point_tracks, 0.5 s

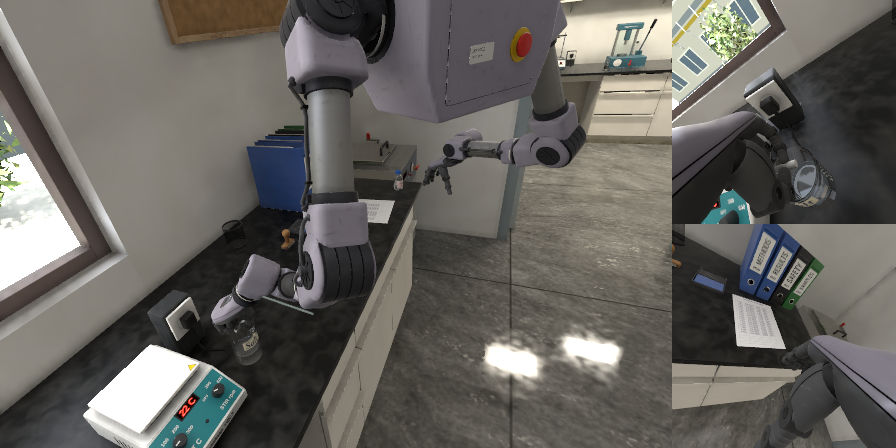R 386 -142 1285, 10 85 51, -52 -39 76, 96, tips 15 -12 123, 26 106 124, 5 106 125, -16 106 122, -40 102 103. L -250 270 874, 10 85 51, 98 -1 -18, 0, tips 16 -35 108, 21 -53 109, 5 -45 64, -12 -43 57, -27 -39 52. Base. Camera 758, -10 -85 -51
0: (438.3, 155.6, 1.224)
1: (448.4, 190.6, 1.241)
2: (425.6, 181.2, 1.329)
3: (0.015, -0.012, 0.123)
4: (0.026, 0.106, 0.124)
5: (0.005, 0.106, 0.125)
6: (-0.016, 0.106, 0.122)
7: (-0.040, 0.102, 0.103)
10: (225.8, 292.9, 0.812)
11: (241.9, 327.7, 0.872)
12: (234.7, 327.4, 0.876)
13: (0.016, -0.035, 0.108)
14: (0.021, -0.053, 0.109)
15: (0.005, -0.045, 0.064)
16: (-0.012, -0.043, 0.057)
17: (-0.027, -0.039, 0.052)
base: (0.000, 0.000, 0.000)

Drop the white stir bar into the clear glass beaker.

0: (438.3, 155.6, 1.224)
1: (448.5, 190.6, 1.241)
2: (425.6, 181.2, 1.329)
4: (0.026, 0.105, 0.124)
10: (226.2, 292.5, 0.813)
11: (242.2, 327.3, 0.873)
12: (235.0, 327.0, 0.877)
13: (0.016, -0.037, 0.108)
14: (0.021, -0.051, 0.109)
15: (0.005, -0.044, 0.065)
17: (-0.027, -0.039, 0.053)
